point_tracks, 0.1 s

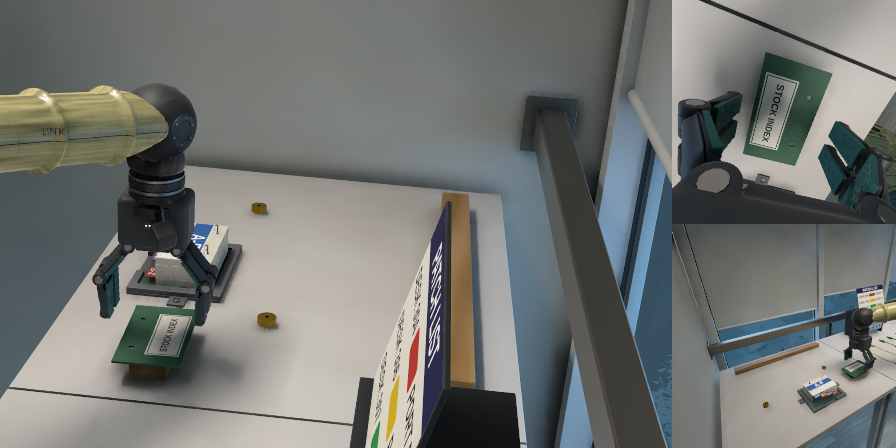R -214 100 1333, -7 92 38, -100 -8 2, 98. Base. Camera 698, 6 -92 -39
0: (155.8, 213.5, 1.287)
1: (204.4, 310.8, 1.331)
2: (106.1, 302.8, 1.334)
base: (0.000, 0.000, 0.000)

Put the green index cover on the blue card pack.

0: (156.3, 219.3, 1.290)
1: (203.6, 316.1, 1.335)
2: (108.1, 308.3, 1.337)
